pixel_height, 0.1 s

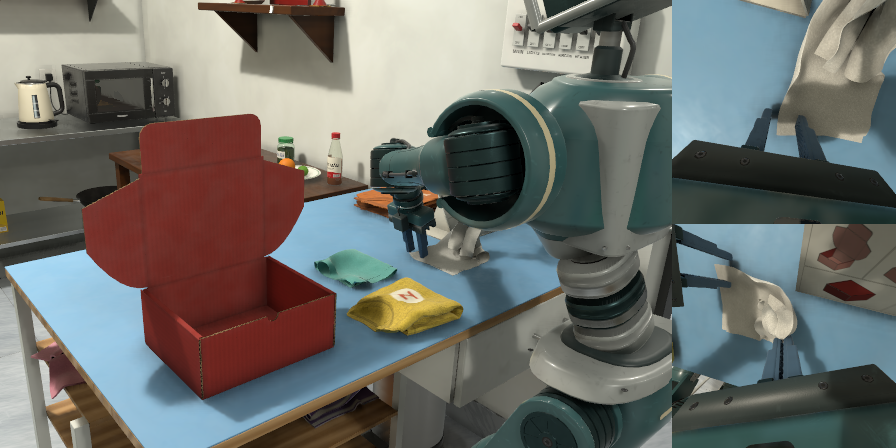R 365 466 1424, -14 99 -9, 41 14 90, 2. L 211 550 1386, 23 96 18, 62 0 -79, 34. Base. Camera 570, 1 33 94, 100 -3 0

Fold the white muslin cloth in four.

R480212104500500500498 L416249018500500500500 B500500500
